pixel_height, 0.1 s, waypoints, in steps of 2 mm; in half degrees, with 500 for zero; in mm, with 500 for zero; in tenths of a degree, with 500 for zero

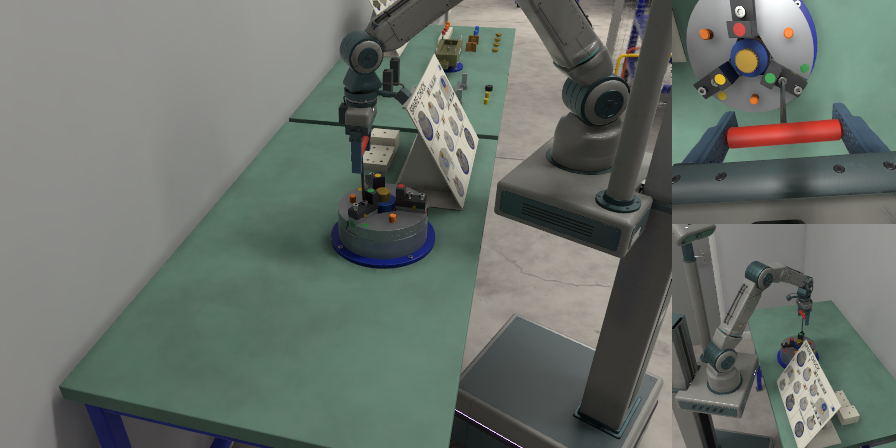R 32 596 1170, -1 100 0, -21 0 -98, 95. Base. Camera 1679, -2 55 84, 100 4 0

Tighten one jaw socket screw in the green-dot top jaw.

R361158538500500500490 B500500500
